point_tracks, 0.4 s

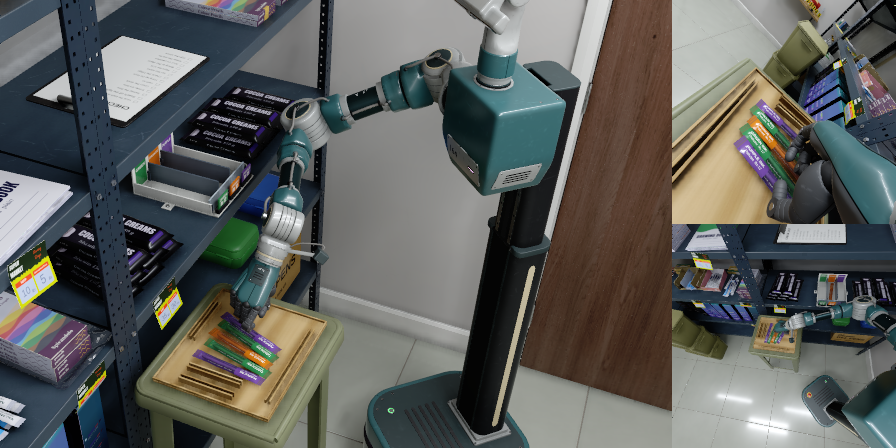R -170 208 1806, -16 77 61, -41 51 -76, 14, tips 17 26 106, 17 67 107, 6 44 74, -10 40 66, -21 39 59. Base. Camera 1536, 5 -79 -61
0: (260.5, 280.4, 1.732)
1: (258.0, 317.4, 1.818)
2: (250.3, 327.1, 1.793)
3: (0.017, 0.026, 0.106)
4: (0.017, 0.067, 0.107)
5: (0.006, 0.044, 0.074)
6: (-0.010, 0.040, 0.066)
7: (-0.021, 0.039, 0.059)
base: (0.000, 0.000, 0.000)

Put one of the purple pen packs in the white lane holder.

0: (273.1, 300.4, 1.735)
1: (271.1, 337.2, 1.820)
2: (263.4, 346.4, 1.796)
3: (0.017, 0.028, 0.106)
6: (-0.010, 0.040, 0.065)
7: (-0.022, 0.040, 0.058)
